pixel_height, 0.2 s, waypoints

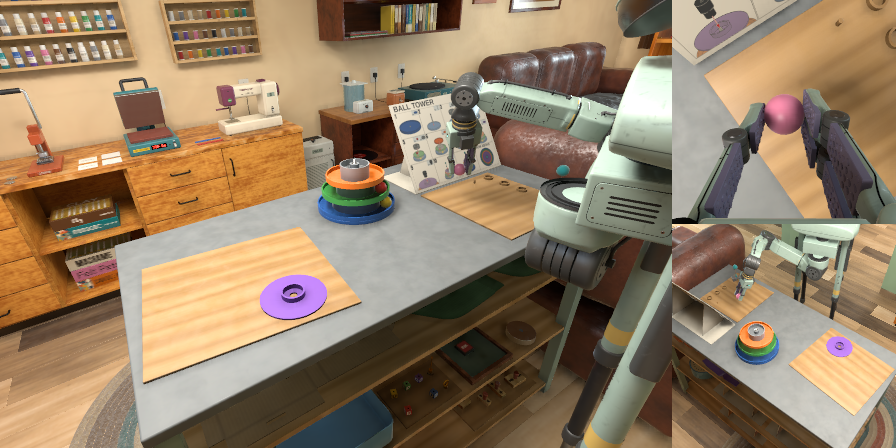R 346 404 1043, 12 94 33, 99 -11 -4, 33. Base. Camera 521, -3 48 87, 100 6 0

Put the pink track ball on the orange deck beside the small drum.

R443164129495491498467 B500500500
